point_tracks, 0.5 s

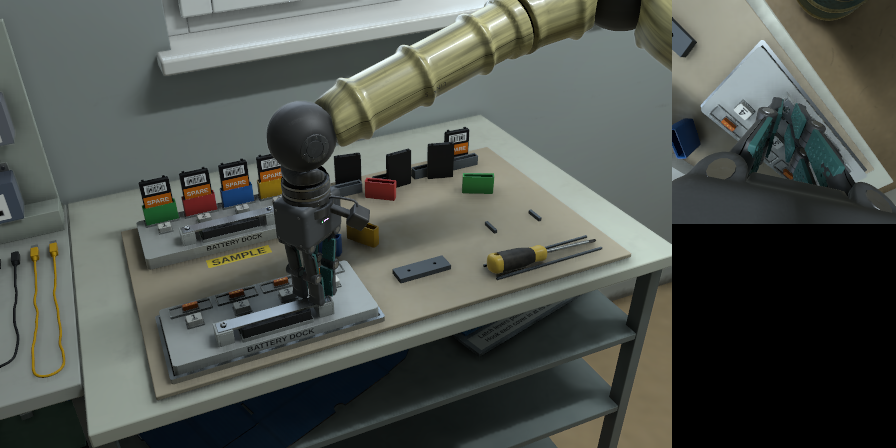R -31 86 965, 5 84 54, -59 46 -66, 15. Base. Camera 667, -5 -84 -54
0: (307.1, 211.6, 0.900)
1: (320.6, 277.3, 0.976)
2: (305.6, 289.8, 0.953)
base: (0.000, 0.000, 0.000)

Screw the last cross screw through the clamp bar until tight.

0: (305.5, 215.6, 0.896)
1: (312.2, 283.2, 0.969)
2: (311.3, 291.9, 0.952)
